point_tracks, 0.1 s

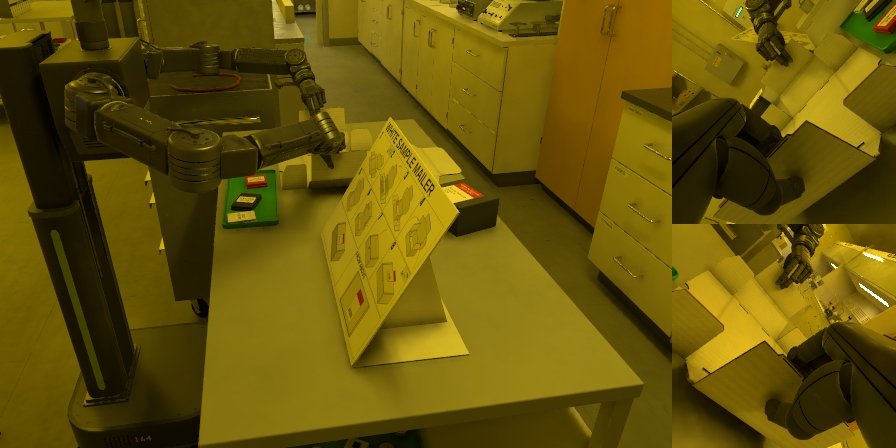R -12 -151 1352, 20 63 75, -4 -76 65, 3, tips 12 29 102, 20 44 104, 5 46 105, -8 36 47, -18 35 43. L -63 -321 1659, 28 94 19, -22 -13 97, 3, tips 12 -28 103, 20 -42 105, 4 -44 105, -8 -36 47, -18 -35 43. Base. Camera 621, -2 -87 -49
0: (319.4, 124.0, 1.262)
1: (330.2, 164.7, 1.345)
2: (329.8, 158.4, 1.359)
3: (0.012, 0.029, 0.102)
4: (0.020, 0.044, 0.104)
5: (0.005, 0.046, 0.105)
6: (-0.008, 0.036, 0.047)
7: (-0.018, 0.035, 0.043)
10: (302.5, 77.1, 1.636)
11: (313.6, 116.7, 1.670)
12: (315.0, 116.3, 1.648)
13: (0.012, -0.028, 0.103)
14: (0.020, -0.042, 0.105)
15: (0.004, -0.044, 0.105)
16: (-0.008, -0.036, 0.047)
17: (-0.018, -0.035, 0.043)
base: (0.000, 0.000, 0.000)

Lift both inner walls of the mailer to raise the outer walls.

0: (319.3, 120.6, 1.260)
1: (330.3, 165.9, 1.331)
2: (329.7, 152.9, 1.363)
3: (0.013, 0.017, 0.104)
4: (0.021, 0.058, 0.105)
5: (0.006, 0.061, 0.104)
6: (-0.008, 0.034, 0.051)
7: (-0.018, 0.034, 0.045)
10: (302.4, 74.6, 1.632)
11: (312.5, 114.4, 1.681)
12: (315.4, 113.9, 1.636)
13: (0.013, -0.016, 0.104)
14: (0.021, -0.058, 0.105)
15: (0.005, -0.058, 0.105)
16: (-0.008, -0.035, 0.049)
17: (-0.018, -0.033, 0.045)
